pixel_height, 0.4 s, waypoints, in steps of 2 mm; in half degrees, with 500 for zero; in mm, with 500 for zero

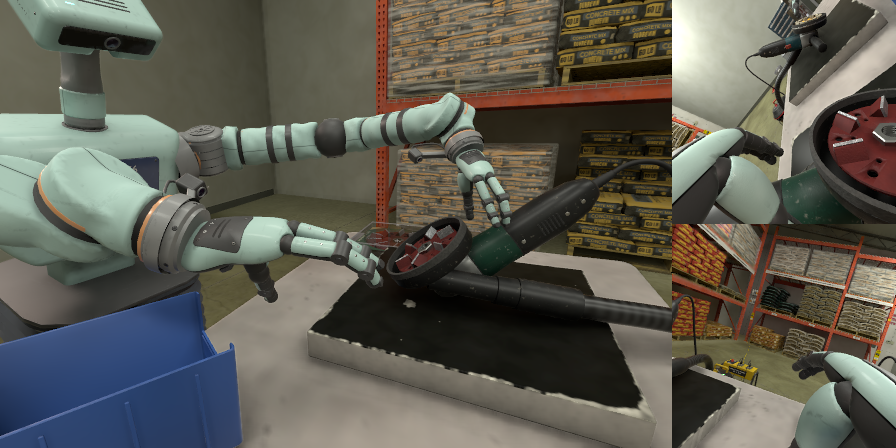R -18 140 285, 60 75 29, 76 -42 -50, 81, tips 12 -25 95, 18 103 95, 4 104 97. L 237 152 548, 19 97 -14, -6 15 99, 81, tips 13 10 103, 18 -90 104, 3 -91 105. Camera 1066, -1 27 96, 100 3 0

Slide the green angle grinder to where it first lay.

R319286463t499500500i500500500m500500500 L456182484496488491500t500499500i500502501m500503500
